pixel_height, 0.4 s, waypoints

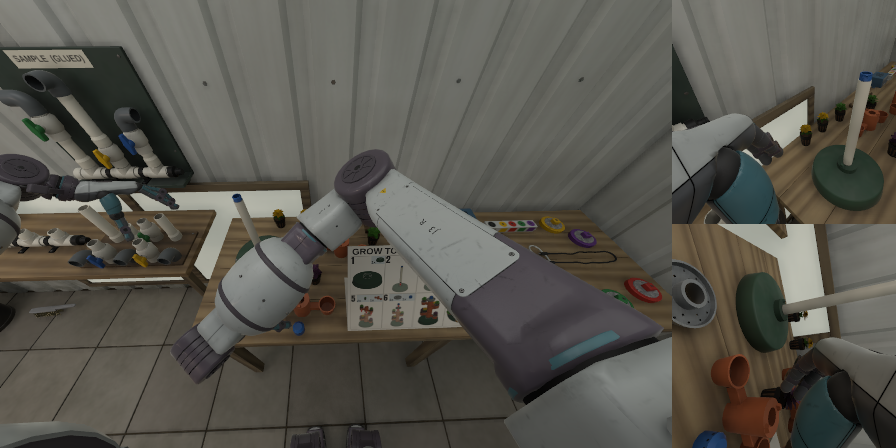R -157 656 251, 64 74 19, -29 0 96, 80, tips 21 8 153, 30 108 155, 6 108 154. L -560 503 459, 38 90 -20, -47 0 -88, 119, tips 22 14 152, 30 -130 154, 6 -130 154. Base. Camera 785, 0 75 66, 100 0 0

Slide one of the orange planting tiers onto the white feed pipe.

R290301088500500501500t500500500i500500500m500500500 L151218282 B500500500
